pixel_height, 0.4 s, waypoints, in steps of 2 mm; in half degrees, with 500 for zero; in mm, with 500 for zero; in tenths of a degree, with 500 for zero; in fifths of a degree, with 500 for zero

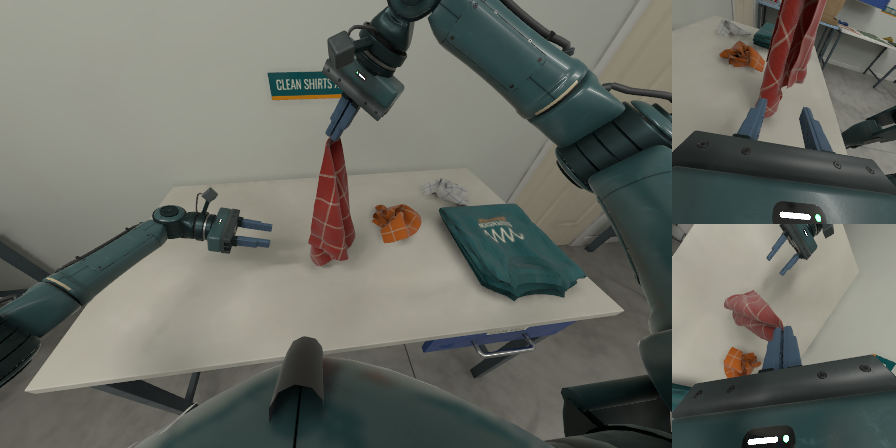R -2 153 412, -45 86 23, -76 -50 40, 2. L -178 410 399, 94 32 11, 12 -2 -99, 47. Base. Head -7 43. Camera 1381, 0 68 73, 100 0 0

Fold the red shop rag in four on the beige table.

R334130614500500500498 L279230482501527494495 B500500500 E500500
